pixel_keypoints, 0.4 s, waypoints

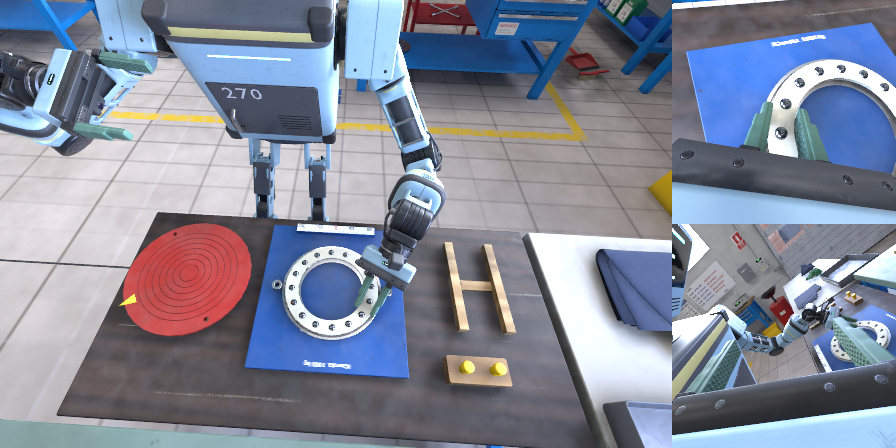R -322 -197 473, 99 14 1, -13 97 -20, 110. L 67 177 651, -42 89 17, -84 -45 31, 28. Base. Camera 670, 2 -57 -82

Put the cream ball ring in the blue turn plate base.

R222297500 L554548499517608504542631496 B500500500
